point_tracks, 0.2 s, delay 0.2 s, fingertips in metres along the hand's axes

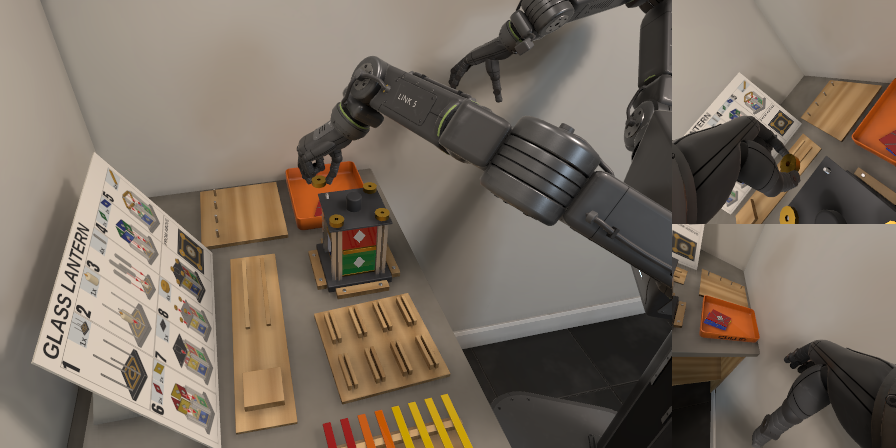R 286 -271 1022, 1 77 63, -84 -33 42, 81, tips 13 -10 103, 18 89 104, 3 90 105, -11 90 102, -24 88 86. L -29 -79 862, 1 77 64, 100 1 -3, 11, tips 13 -23 104, 13 -56 105, 6 -38 53, -8 -35 47, -19 -35 43. Base. Camera 695, -1 -77 -64
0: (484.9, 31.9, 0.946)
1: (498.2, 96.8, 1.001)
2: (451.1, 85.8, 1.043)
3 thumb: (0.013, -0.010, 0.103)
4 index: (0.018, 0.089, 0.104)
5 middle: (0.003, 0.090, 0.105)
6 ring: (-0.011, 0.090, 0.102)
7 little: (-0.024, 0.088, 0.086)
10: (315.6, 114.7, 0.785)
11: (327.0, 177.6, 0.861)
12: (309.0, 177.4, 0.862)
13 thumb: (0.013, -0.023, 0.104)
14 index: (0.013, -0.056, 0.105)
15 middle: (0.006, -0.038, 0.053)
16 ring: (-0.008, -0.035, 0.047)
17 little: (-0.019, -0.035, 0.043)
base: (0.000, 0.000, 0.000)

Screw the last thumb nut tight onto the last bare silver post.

0: (484.9, 31.9, 0.946)
1: (498.1, 96.8, 1.001)
2: (451.1, 85.8, 1.043)
10: (323.0, 113.5, 0.810)
11: (330.4, 174.6, 0.886)
12: (319.2, 175.0, 0.886)
13 thumb: (0.014, -0.035, 0.100)
14 index: (0.015, -0.044, 0.101)
17 little: (-0.018, -0.035, 0.043)
